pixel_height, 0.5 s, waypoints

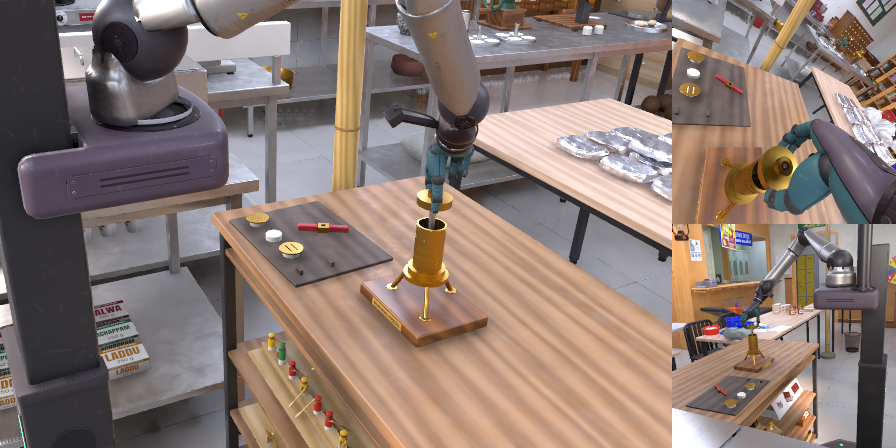R 199 510 1127, 0 100 0, 9 0 100, 56, tips 15 10 124, 24 81 125, 7 81 125, -10 42 56, -22 41 51. Base. Camera 750, 2 45 89, 100 -5 0

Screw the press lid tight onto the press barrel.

R433201228500500500486t501518498i499491499m500490498r500500500l500500500 B500500500
